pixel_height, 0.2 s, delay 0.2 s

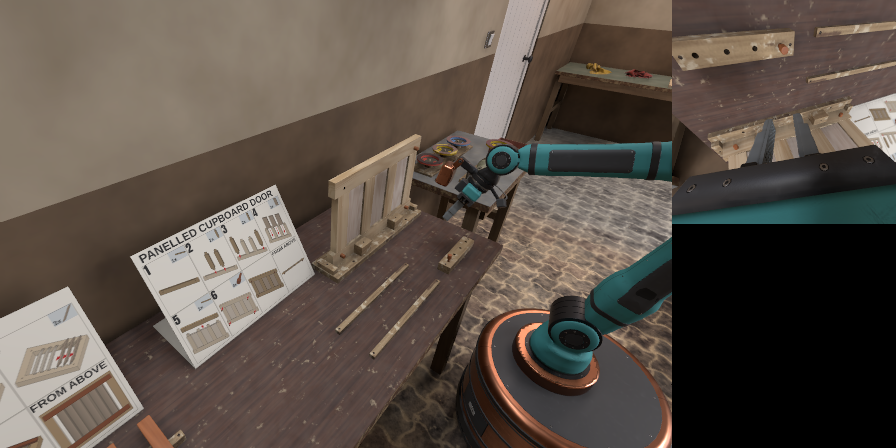R 370 611 925, -51 86 2, -45 -24 -86, 27. Base. Camera 774, 2 58 82, 100 -3 0

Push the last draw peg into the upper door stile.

R453240103516493470500
